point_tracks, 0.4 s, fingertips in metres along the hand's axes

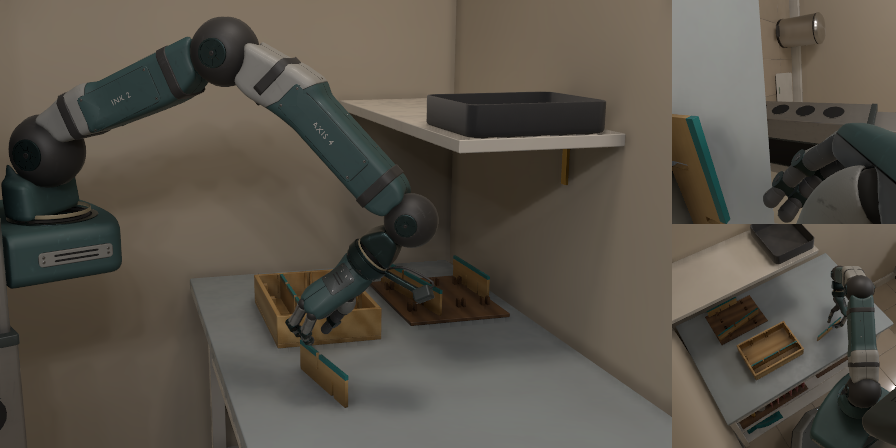R -28 161 1339, -20 61 77, -87 25 -43, 17, tips 15 31 124, 24 63 125, 6 62 125. Base. Camera 1350, 0 -97 -22
0: (331.9, 285.2, 1.247)
1: (326.8, 325.8, 1.347)
2: (305.4, 333.1, 1.332)
3 thumb: (0.015, 0.031, 0.124)
4 index: (0.024, 0.063, 0.125)
5 middle: (0.006, 0.062, 0.125)
base: (0.000, 0.000, 0.000)

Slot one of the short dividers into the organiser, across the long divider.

0: (343.2, 294.1, 1.251)
1: (335.0, 338.3, 1.346)
2: (312.7, 341.9, 1.332)
3 thumb: (0.015, 0.031, 0.125)
4 index: (0.024, 0.062, 0.125)
